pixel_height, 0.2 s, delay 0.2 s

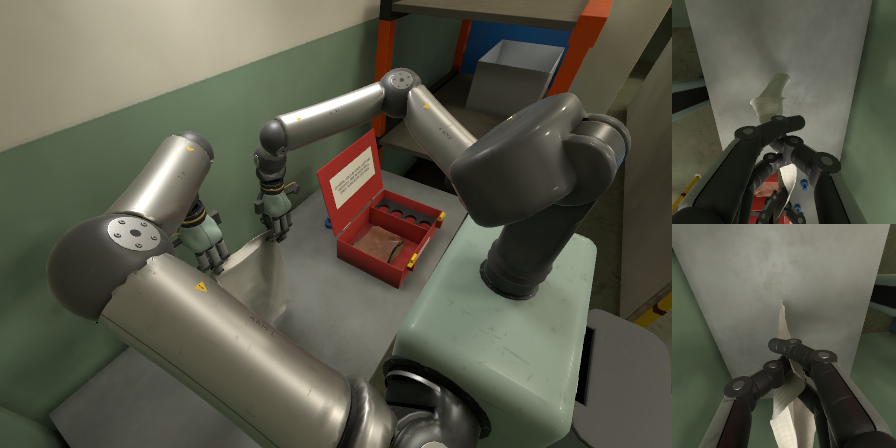R -178 629 626, -8 99 -12, 81 -1 -58, 0, tips 0 2 142, 23 -7 143, 0 15 150, -23 -3 143. L -295 570 469, 0 100 0, -77 0 64, 0, tips 0 -7 140, 23 12 140, 0 -17 152, -23 6 140. Base. Camera 1016, -1 69 73, 100 1 0

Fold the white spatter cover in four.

R273220422517500489501t500509494i500500500m500483493r500499500 L211261441500495500500t500486489i500500500m500531486r500500500 B500500500
